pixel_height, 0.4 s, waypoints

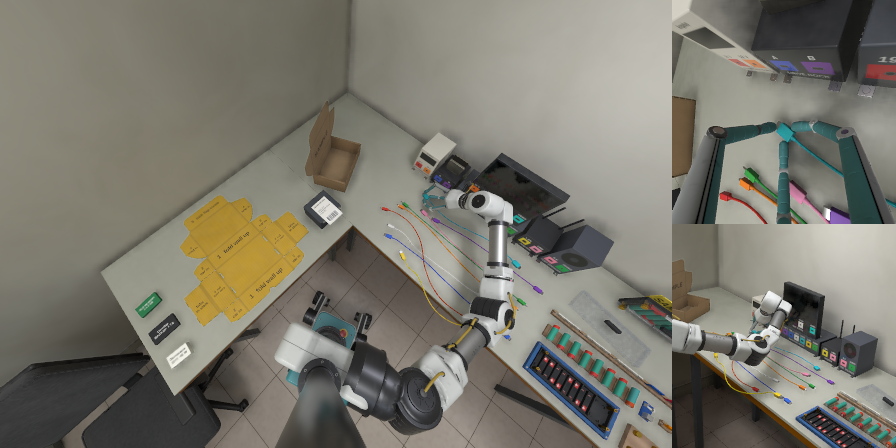R 415 911 502, -30 79 54, 38 62 -69, 26, tips 0 -20 199, 17 9 199, -17 9 199. Base. Camera 928, -1 93 37, 100 1 0

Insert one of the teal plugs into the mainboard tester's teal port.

R426196014500500500483t500508499i490495497m511494497 B500500500
